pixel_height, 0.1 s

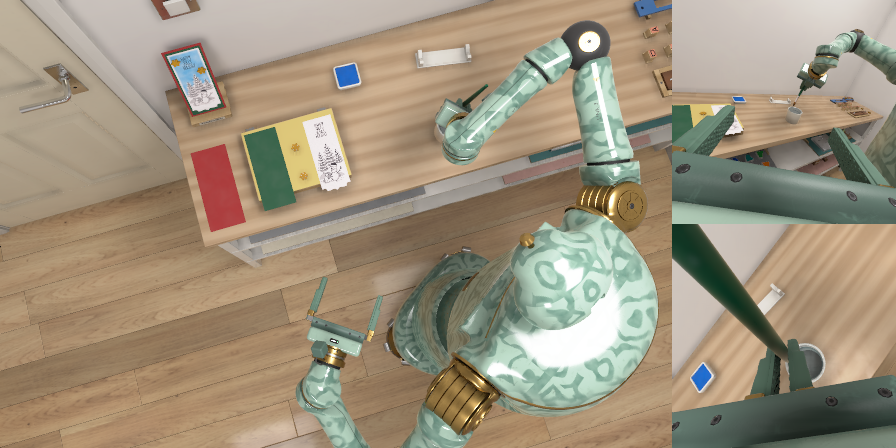R 288 1277 492, 18 73 66, 89 16 -42, 11. L 23 1198 55, 32 7 94, 95 -5 -32, 110. Base. Camera 1471, -1 99 16, 100 1 0

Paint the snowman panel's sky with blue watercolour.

R464111167500500500490 L350291273
